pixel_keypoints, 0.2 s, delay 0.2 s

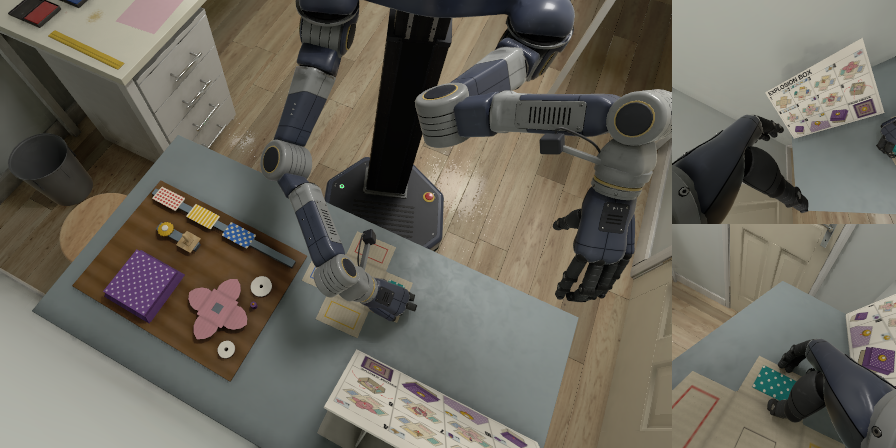R 133 169 1031, 11 20 97, 92 36 -18, 49, tips 15 14 125, 24 78 126, 7 79 126, -10 41 61, -21 40 55. L 358 54 688, -1 43 90, 14 -89 43, 96, tips 15 12 123, 21 -106 124, 4 -106 125, -13 -107 122, -28 -104 102. Base. Camera 1020, 1 -44 -90

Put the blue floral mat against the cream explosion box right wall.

R552589500538593497563608498t500501500i500500500m500499500r500500502l500500502 L766501500720500500727602500 B500500500
